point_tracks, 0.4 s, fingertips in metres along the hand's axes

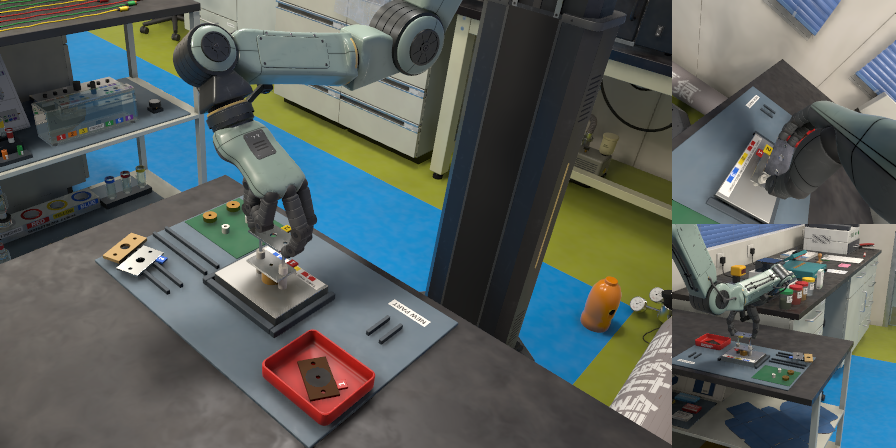R -91 11 912, -8 83 56, 73 43 -53, 63, tips 19 15 149, 31 97 150, 8 97 150, -13 51 67. Base. Camera 641, 8 -83 -56
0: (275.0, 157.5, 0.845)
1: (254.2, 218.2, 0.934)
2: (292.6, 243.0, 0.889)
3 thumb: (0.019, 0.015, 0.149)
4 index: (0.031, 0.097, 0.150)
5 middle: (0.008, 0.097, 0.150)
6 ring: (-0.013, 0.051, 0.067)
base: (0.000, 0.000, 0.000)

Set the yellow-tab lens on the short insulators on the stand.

0: (274.4, 159.6, 0.847)
1: (256.7, 222.5, 0.932)
2: (288.1, 242.8, 0.895)
3 thumb: (0.020, 0.027, 0.148)
4 index: (0.030, 0.090, 0.150)
5 middle: (0.008, 0.091, 0.149)
6 ring: (-0.013, 0.051, 0.068)
